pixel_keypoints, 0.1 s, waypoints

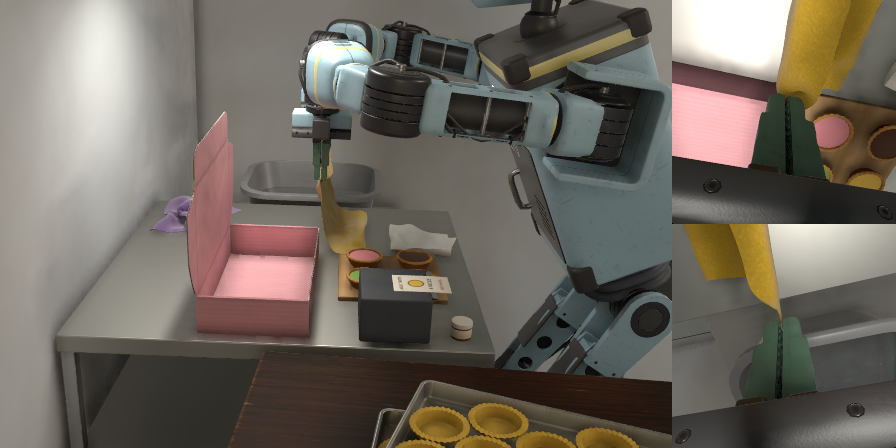R -24 -180 1693, -4 94 35, -100 -5 1, 1. L -30 -99 1475, -4 94 35, 100 5 -2, 2. Base. Camera 580, 3 -94 -35

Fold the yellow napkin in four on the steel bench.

R513266491513347492507347492 L511294489512387490504387490 B500500500
